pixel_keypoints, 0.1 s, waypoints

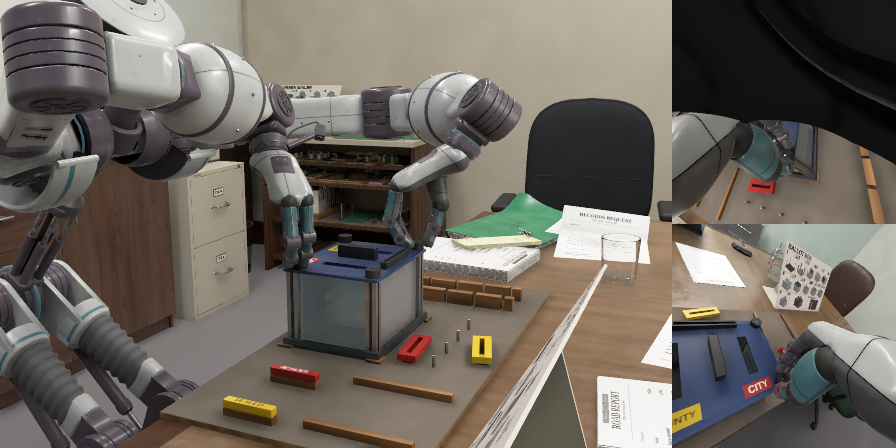R -69 49 1235, 1 98 22, 27 21 -94, 15, tips 21 40 153, 33 75 155, 9 74 154. L 143 23 1338, 1 98 21, 100 -2 6, 16, tips 22 -39 154, 34 -75 155, 9 -75 155. Base. Camera 1223, -1 -98 -21

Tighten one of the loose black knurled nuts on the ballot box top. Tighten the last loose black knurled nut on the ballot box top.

R456434500456540494459545506t501503500i500498500m500499500 L580418498586518499574519499t499497499i500501499m500502499 B500500500
